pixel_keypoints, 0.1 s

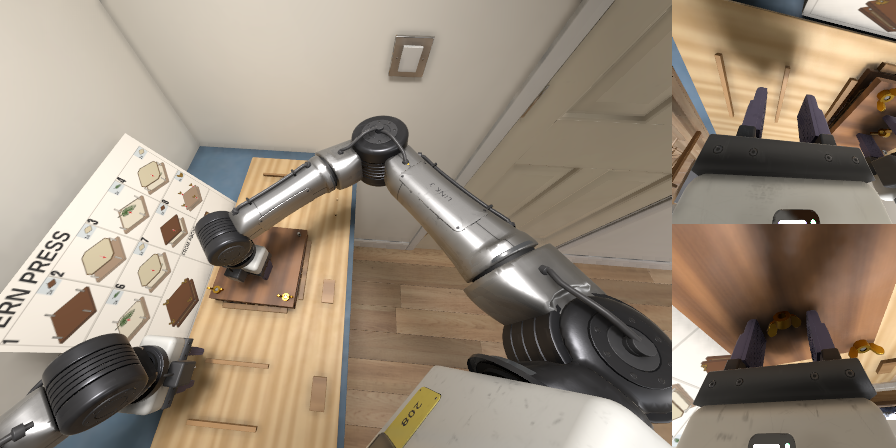R -197 108 545, 0 48 88, 97 21 -12, 52. L -278 264 415, 0 48 88, 8 -88 48, 40. Base. Camera 604, 0 -48 -88

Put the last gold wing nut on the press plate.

R399537500409561497429568502 L299722500 B500500500
